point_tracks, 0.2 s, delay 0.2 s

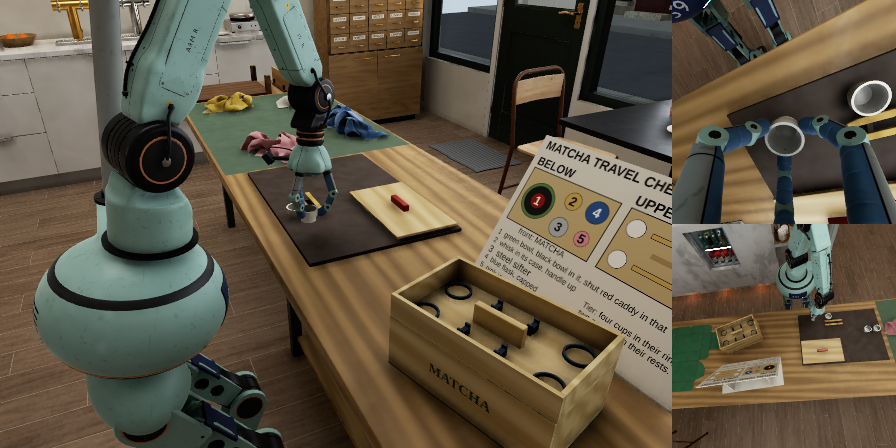R -62 -32 1139, -4 94 34, 51 -28 82, 37, tips 0 -26 145, 24 13 146, -23 14 146. Base. Camera 583, -2 -88 -47
0: (308.6, 156.0, 1.098)
1: (300.2, 211.9, 1.115)
2: (314.2, 205.4, 1.162)
3: (0.000, -0.026, 0.145)
4: (0.024, 0.013, 0.146)
5: (-0.023, 0.014, 0.146)
base: (0.000, 0.000, 0.000)

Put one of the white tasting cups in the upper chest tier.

0: (308.5, 150.8, 1.093)
1: (301.7, 206.1, 1.116)
2: (312.2, 201.5, 1.151)
3: (0.000, -0.007, 0.137)
4: (-0.004, -0.001, 0.131)
5: (0.003, -0.001, 0.131)
